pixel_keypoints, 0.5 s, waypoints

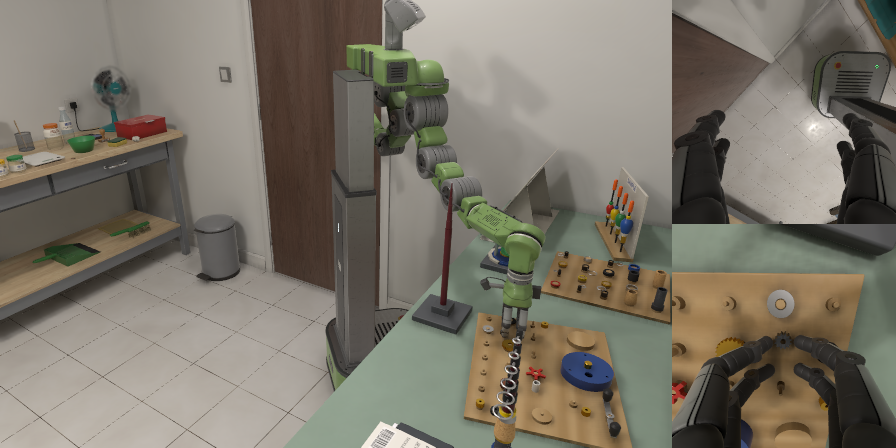R 457 273 1288, 3 91 41, 29 -40 87, 23, tips 18 -19 147, 18 19 146, -18 19 146, -18 -19 146. L 125 -296 2335, 3 91 41, 19 40 -90, 126, tips 18 74 147, 18 -74 147, -18 -74 147, -18 74 147. Base. Camera 820, -3 -91 -41

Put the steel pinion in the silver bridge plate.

R679598501674662505674652497t500506500i500495500m500492500r500508500 L525368500 B500500500
